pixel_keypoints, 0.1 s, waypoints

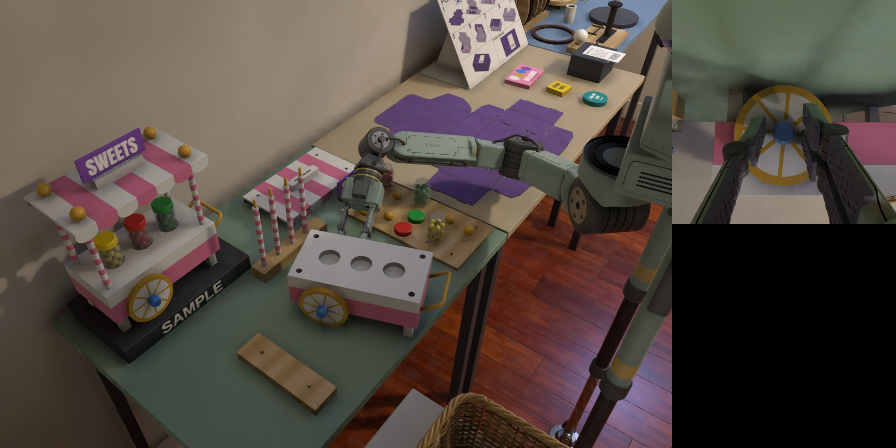R 32 45 1284, -24 93 -29, 95 18 -25, 34. Base. Camera 936, -3 -75 -66

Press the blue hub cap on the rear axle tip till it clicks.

R527447503503518503526525503 B500500500
